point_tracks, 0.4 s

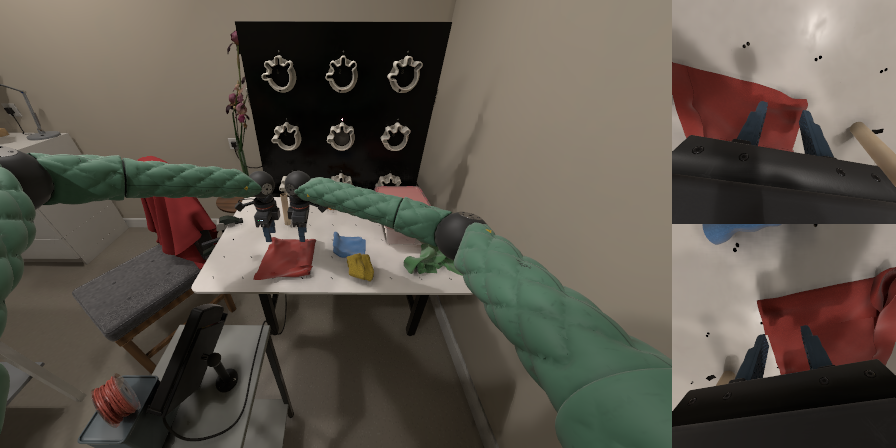R -124 38 918, 0 80 60, -2 60 -80, 44. L -246 39 914, 0 80 60, 7 -60 80, 44. Base. Head 2 36. Camera 636, 0 -80 -60
0: (299.5, 206.2, 0.846)
1: (303.2, 227.8, 0.943)
2: (301.1, 238.5, 0.892)
10: (264.3, 206.5, 0.842)
11: (272.1, 228.1, 0.939)
12: (267.3, 238.8, 0.888)
base: (0.000, 0.000, 0.000)
head: (0.035, 0.630)

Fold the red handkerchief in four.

0: (300.8, 212.2, 0.870)
1: (304.4, 232.7, 0.967)
2: (302.2, 243.4, 0.916)
10: (266.4, 213.5, 0.860)
11: (273.8, 234.1, 0.957)
12: (269.2, 244.9, 0.906)
head: (0.034, 0.628)
